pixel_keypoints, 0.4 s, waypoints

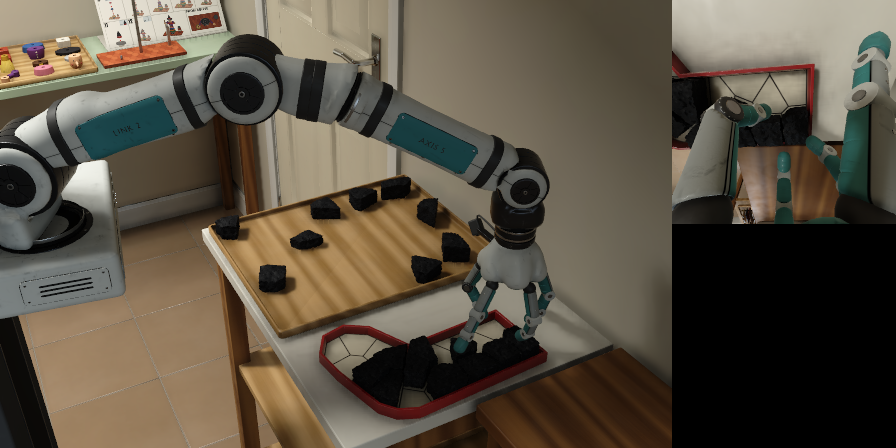R 270 150 1230, 3 85 52, 87 23 -43, 60, tips 0 -38 147, 109 -36 133, 22 31 147, -22 31 146, -109 -35 133. Base. Camera 849, -3 -85 -52

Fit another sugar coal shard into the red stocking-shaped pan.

R580507548555581554602616537t500491500i504499497m506508500r494508500l496499497 B500500500
